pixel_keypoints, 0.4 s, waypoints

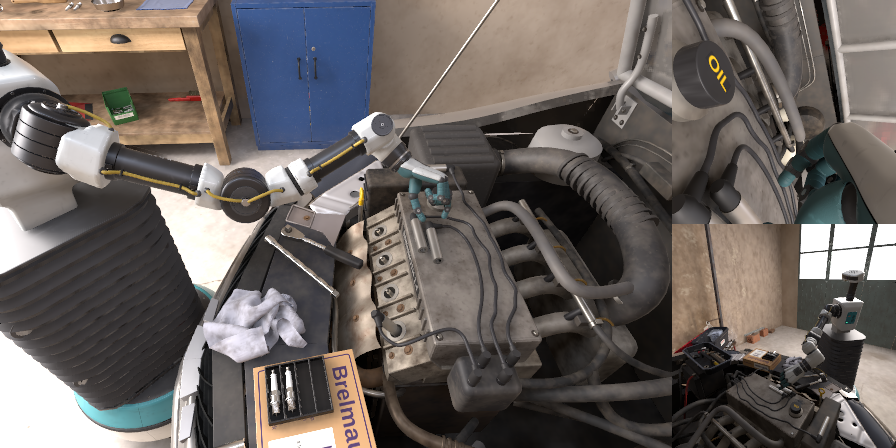R 223 -21 851, 15 98 14, 98 -13 -15, 20, tips 15 22 124, 15 72 125, 6 43 74, -10 40 66, -22 39 59. Camera 1454, 0 -70 -71

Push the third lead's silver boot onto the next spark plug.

R589416512588495511602492512t500500500i500500500m500500500r500500499l500500500
